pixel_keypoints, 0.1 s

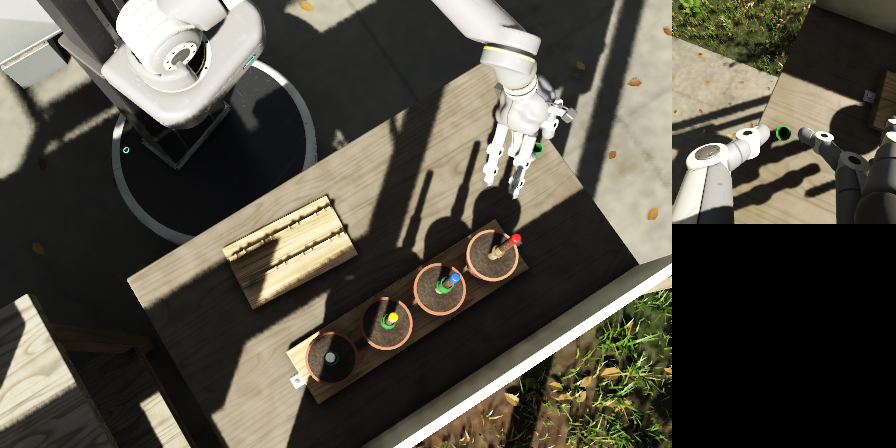R 405 -163 1427, 40 47 79, -62 77 -15, 38, tips 0 -32 175, 30 125 157, 0 29 178, -30 124 157. Base. Camera 1443, -1 -19 -98

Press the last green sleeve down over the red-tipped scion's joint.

R686329515704368513690396514t500504500i500500500m500496500r500500501 B500500500
